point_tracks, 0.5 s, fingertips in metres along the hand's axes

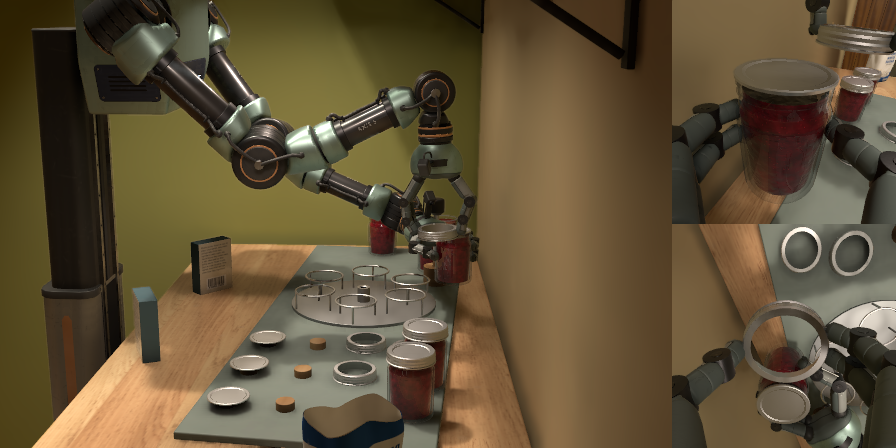R 179 4 1559, 6 97 22, -94 -2 34, 63, tips 0 -40 145, 12 41 147, -12 40 147. L 217 54 1659, 34 33 -88, -94 9 -33, 61, tips 0 39 145, 12 -39 146, -12 -40 146. Base. Camera 587, -1 -97 -23
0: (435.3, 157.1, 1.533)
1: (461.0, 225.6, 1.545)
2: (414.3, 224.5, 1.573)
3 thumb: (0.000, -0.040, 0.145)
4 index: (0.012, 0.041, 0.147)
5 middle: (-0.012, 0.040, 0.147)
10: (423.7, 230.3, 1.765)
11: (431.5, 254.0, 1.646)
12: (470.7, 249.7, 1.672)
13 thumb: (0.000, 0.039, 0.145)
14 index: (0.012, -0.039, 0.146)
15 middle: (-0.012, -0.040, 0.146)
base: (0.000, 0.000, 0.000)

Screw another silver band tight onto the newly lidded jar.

0: (454.3, 139.8, 1.608)
1: (472.2, 205.2, 1.630)
2: (434.6, 204.8, 1.639)
3 thumb: (0.000, -0.011, 0.138)
4 index: (0.012, 0.017, 0.143)
5 middle: (-0.012, 0.017, 0.143)
10: (423.6, 230.0, 1.765)
11: (435.0, 253.3, 1.649)
12: (466.9, 249.8, 1.670)
13 thumb: (0.000, 0.003, 0.134)
14 index: (0.012, -0.009, 0.139)
15 middle: (-0.012, -0.009, 0.139)
